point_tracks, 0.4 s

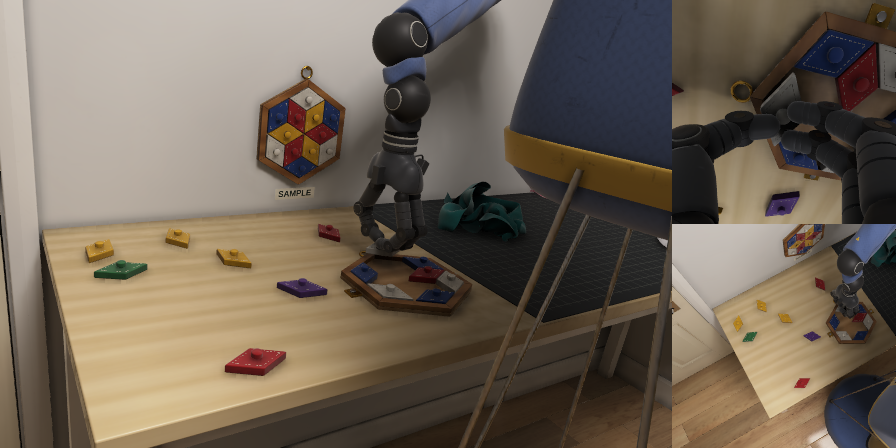R 86 38 1011, -12 93 35, 64 34 -69, 3, tips 0 -15 158, 15 12 161, -15 8 159. Base. Camera 1216, 12 -93 -34
0: (392.6, 181.0, 0.970)
1: (377.8, 241.8, 1.019)
2: (386.7, 246.5, 1.003)
3: (0.000, -0.015, 0.158)
4: (0.015, 0.012, 0.161)
5: (-0.015, 0.008, 0.159)
base: (0.000, 0.000, 0.000)

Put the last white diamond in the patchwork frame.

0: (392.8, 182.7, 0.972)
1: (378.4, 243.8, 1.019)
2: (386.2, 247.8, 1.006)
3: (0.000, -0.013, 0.157)
4: (0.015, 0.008, 0.158)
5: (-0.015, 0.009, 0.159)
